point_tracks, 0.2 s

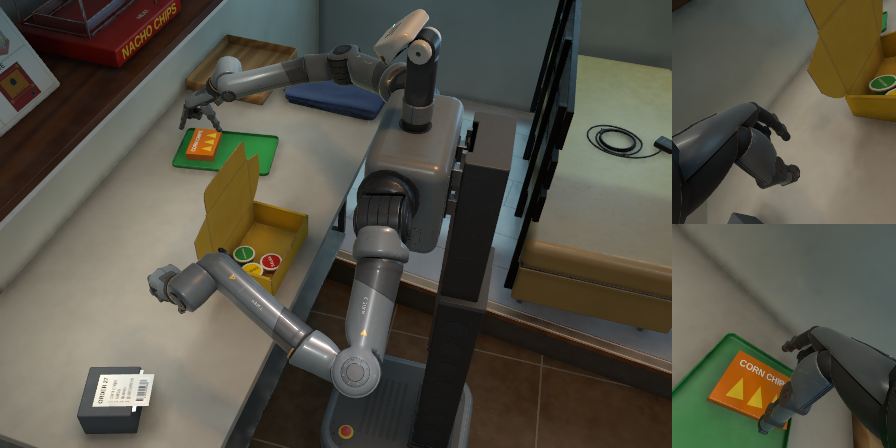R -417 -302 2069, -2 71 70, -98 -15 12, 70, tips 17 -13 122, 29 103 124, 6 44 75, -13 40 67. L -357 166 1491, -14 61 78, 63 66 -40, 24, tips 17 -18 124, 26 -74 125, 6 -44 75, -13 -41 67. Base. Camera 2205, 2 -71 -70
0: (194.2, 91.6, 1.985)
1: (213.1, 126.8, 2.064)
2: (185.1, 122.9, 2.075)
3: (0.017, -0.013, 0.122)
4: (0.029, 0.103, 0.124)
5: (0.006, 0.044, 0.075)
6: (-0.013, 0.040, 0.067)
10: (170.6, 267.5, 1.397)
11: (179.0, 304.9, 1.482)
12: (168.3, 290.7, 1.500)
13: (0.017, -0.018, 0.124)
14: (0.026, -0.074, 0.125)
15: (0.006, -0.044, 0.075)
16: (-0.013, -0.041, 0.067)
base: (0.000, 0.000, 0.000)

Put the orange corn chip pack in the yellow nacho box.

0: (198.1, 90.1, 1.980)
1: (216.4, 125.6, 2.059)
2: (188.3, 121.3, 2.069)
4: (0.029, 0.105, 0.124)
6: (-0.013, 0.041, 0.066)
10: (176.4, 267.0, 1.393)
11: (183.7, 304.2, 1.478)
12: (172.9, 290.1, 1.495)
base: (-0.001, 0.000, 0.000)
